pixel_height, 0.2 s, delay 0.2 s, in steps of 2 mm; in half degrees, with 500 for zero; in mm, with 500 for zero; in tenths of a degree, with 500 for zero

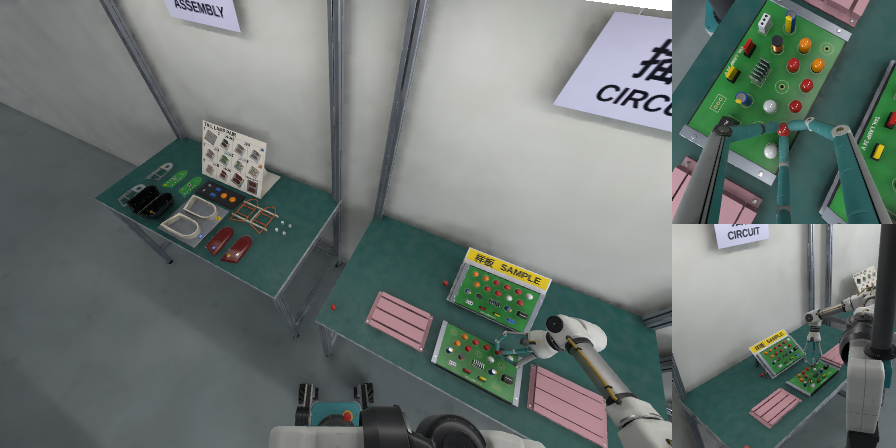R 591 1085 206, -34 94 3, 46 14 88, 13, tips 0 -13 199, 12 5 198, -10 5 197. Base. Camera 1881, -1 81 59, 100 1 0

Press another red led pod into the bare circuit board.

R499352396500500500529t500529488i459478475m537479480 B500500500
